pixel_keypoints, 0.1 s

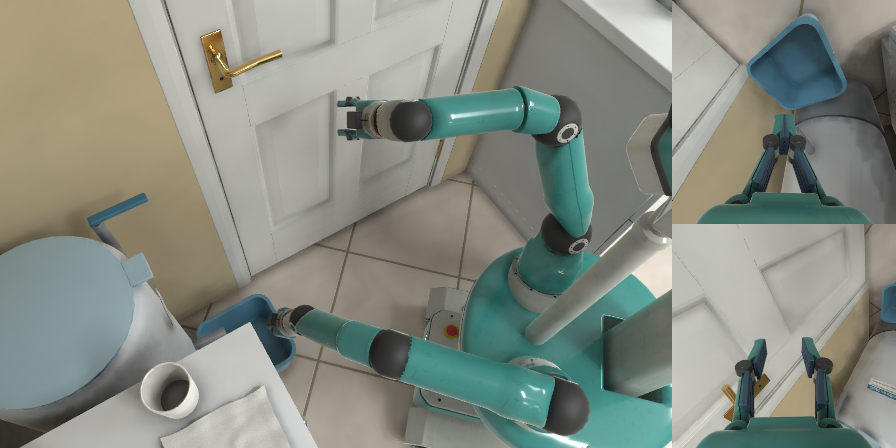R 19 -219 1090, -46 -19 87, 2 97 23, 46. L -171 278 1440, -42 22 88, -17 93 -31, 0. Camera 1769, 2 -49 -87

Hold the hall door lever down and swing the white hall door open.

R531346486497308474497357482 L452646500
